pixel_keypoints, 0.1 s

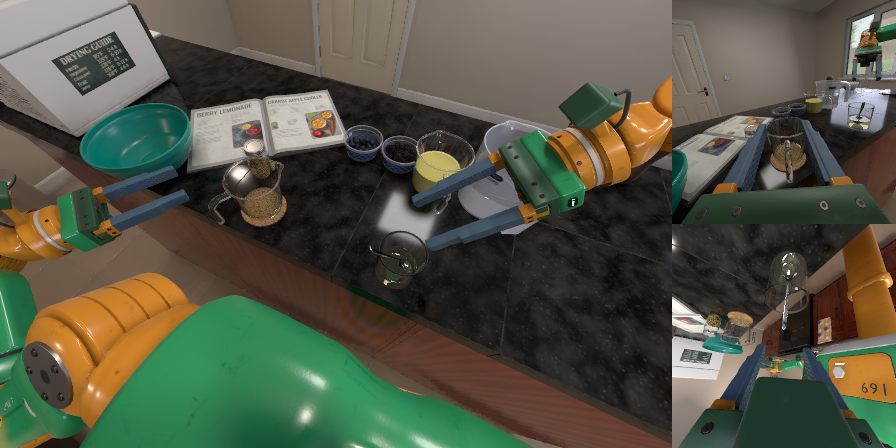R 119 -6 321, -78 39 49, 9 85 -53, 55. L -256 -61 396, 82 -46 34, 57 69 -44, 50. Camera 459, 0 -53 -85

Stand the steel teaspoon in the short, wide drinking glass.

R737388393600430423622513402 L249492500344463500331421500
